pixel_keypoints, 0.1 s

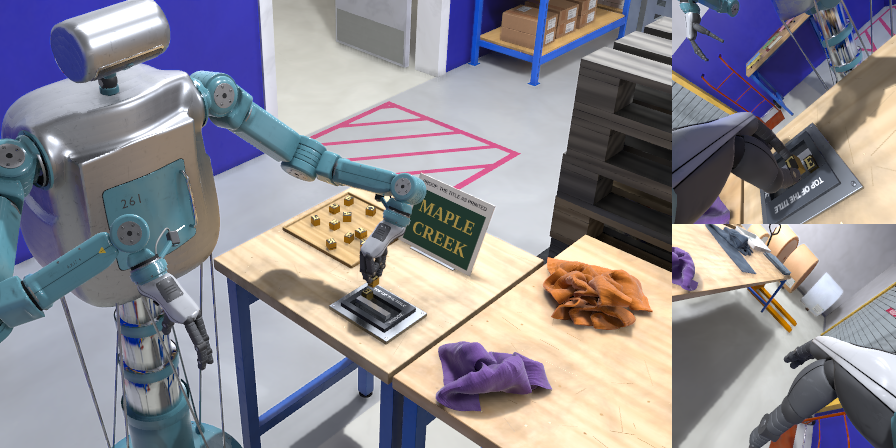R -267 213 1504, 1 84 54, 71 38 -60, 96, tips 15 -12 123, 21 106 124, 4 106 125. L 90 121 2000, 1 83 55, 65 -43 63, 9, tips 15 -30 124, 16 -64 125, 7 -44 63. Base. Camera 1274, -1 -84 -54

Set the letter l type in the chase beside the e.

R343597500 L537524499540583497534589500t501489497i501511497m500500500 B500500500
